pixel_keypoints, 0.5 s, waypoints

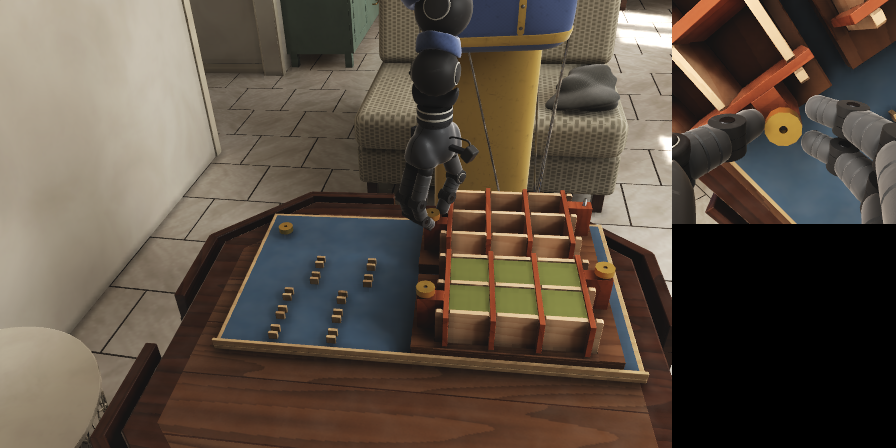R 178 -25 1109, 7 82 56, -77 41 -50, 30, tips 0 -27 176, 15 26 178, -15 26 178. Camera 1493, -8 -82 -57

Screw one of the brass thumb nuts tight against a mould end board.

R595391500601468503589488496t500500501i500499500m500501500
